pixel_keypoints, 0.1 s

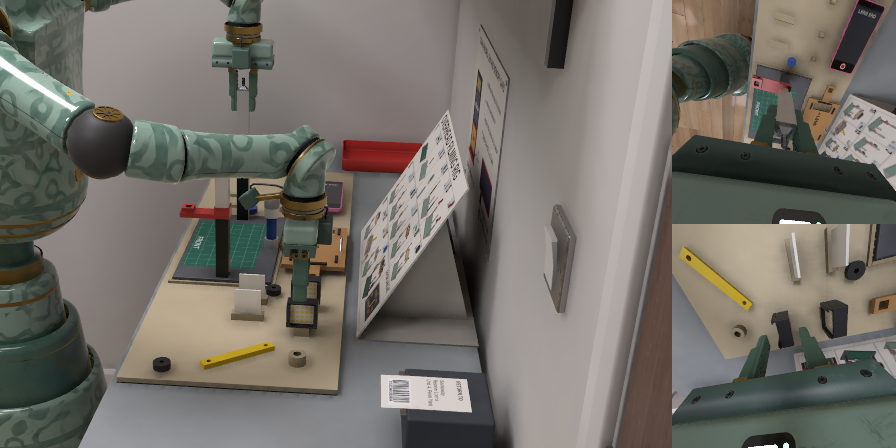R -53 95 1427, -4 92 39, 4 -39 92, 42. L -175 -227 1754, -4 92 39, 100 5 -1, 22. Base. Camera 741, 4 -92 -39

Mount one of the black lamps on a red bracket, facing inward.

R466483500 L407230501413324501402323501 B500500500
